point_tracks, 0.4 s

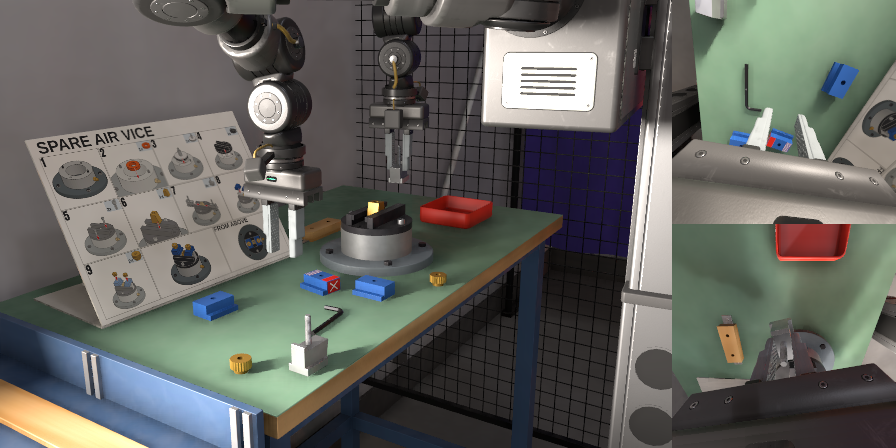R 126 -121 1433, 1 96 27, 92 9 -37, 21. L -77 33 1060, 1 96 27, -83 -14 54, 32. Base. Camera 427, -2 -96 -27
0: (398.2, 102.9, 1.401)
1: (387.9, 162.3, 1.441)
2: (407.4, 163.6, 1.426)
10: (280.9, 165.7, 1.027)
11: (269.8, 242.2, 1.074)
12: (297.5, 247.9, 1.045)
base: (0.000, 0.000, 0.000)

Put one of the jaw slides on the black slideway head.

0: (400.3, 117.8, 1.343)
1: (395.4, 179.5, 1.381)
2: (404.4, 180.6, 1.370)
10: (280.8, 166.0, 1.026)
11: (269.7, 242.5, 1.074)
12: (297.5, 248.2, 1.045)
